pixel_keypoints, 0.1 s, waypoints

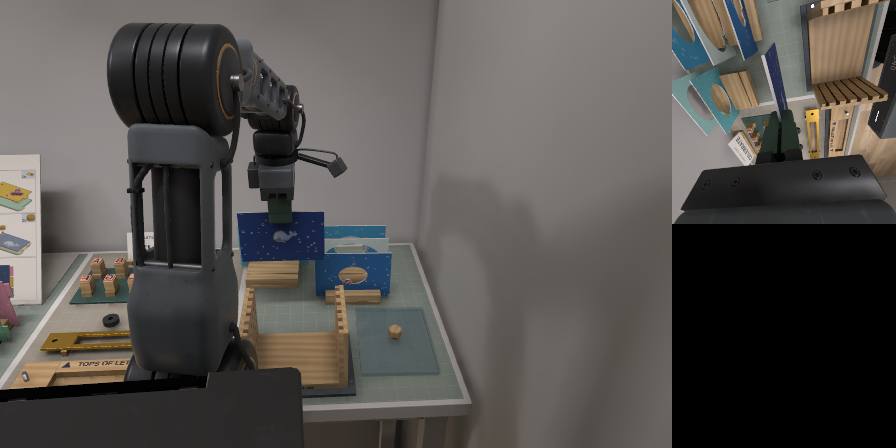R -96 -16 884, 0 87 49, 4 49 -87, 1. Camera 632, 0 -88 -48

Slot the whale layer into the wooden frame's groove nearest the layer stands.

R451413417455513419455521423
